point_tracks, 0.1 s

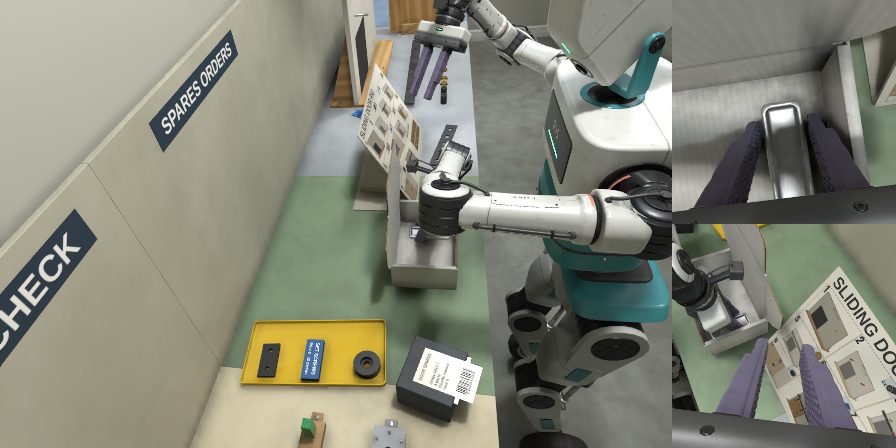R 221 -339 1131, -32 91 26, -71 -41 57, 34. L 232 17 1201, -17 67 72, 18 -70 69, 49. Base. Camera 891, -14 -71 -69
0: (438.0, 44.4, 1.100)
1: (429.0, 94.2, 1.116)
2: (411.9, 89.2, 1.147)
10: (433.9, 198.1, 1.114)
11: (420.0, 220.3, 1.225)
12: (418.8, 238.3, 1.177)
base: (0.000, 0.000, 0.000)

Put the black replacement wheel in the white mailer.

10: (434.1, 195.6, 1.108)
11: (420.2, 218.2, 1.219)
12: (419.0, 236.2, 1.171)
